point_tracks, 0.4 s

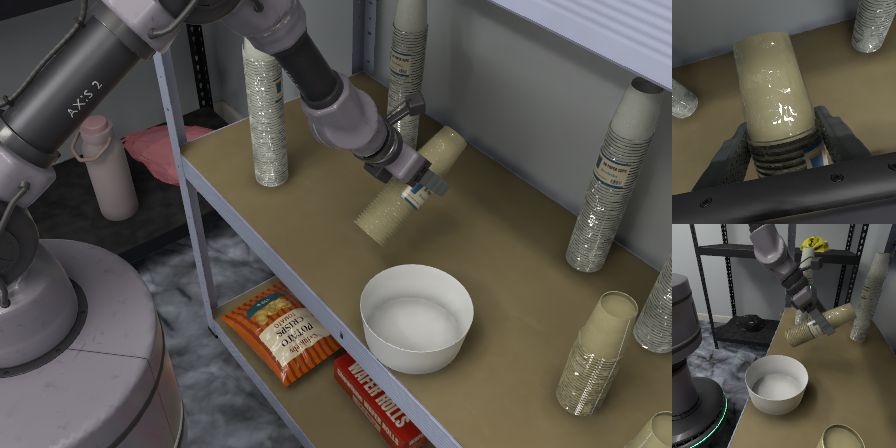R 148 -81 1137, 53 23 81, 60 57 -56, 65. Camera 904, 0 -72 -69
0: (390.6, 151.1, 1.040)
1: (407.3, 160.6, 1.161)
2: (442.1, 188.1, 1.114)

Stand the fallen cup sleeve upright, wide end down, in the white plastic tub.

0: (384.3, 169.6, 0.975)
1: (409.2, 157.0, 1.089)
2: (448.2, 184.2, 1.047)
